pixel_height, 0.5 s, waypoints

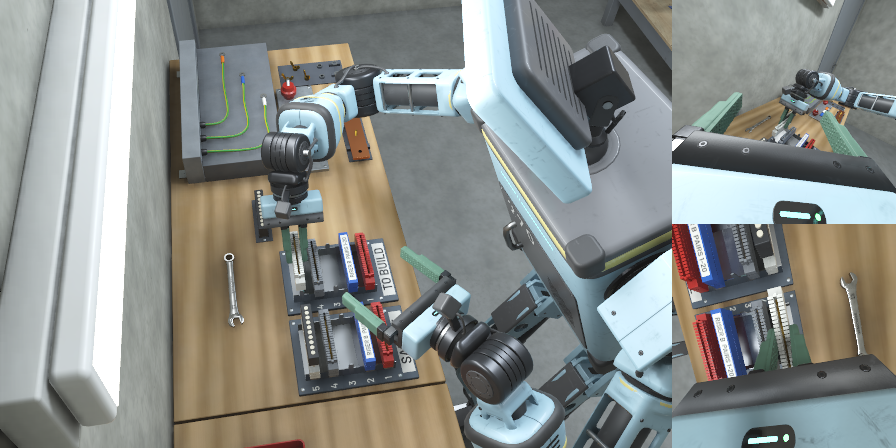R -71 1031 764, 7 90 -43, -99 0 -16, 17. L 67 802 553, -69 7 72, 72 1 69, 110. Base. Camera 1122, 0 77 63, 100 0 0

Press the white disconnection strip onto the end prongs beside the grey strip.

R296256084500500500483 L379278319500500500500 B500500500
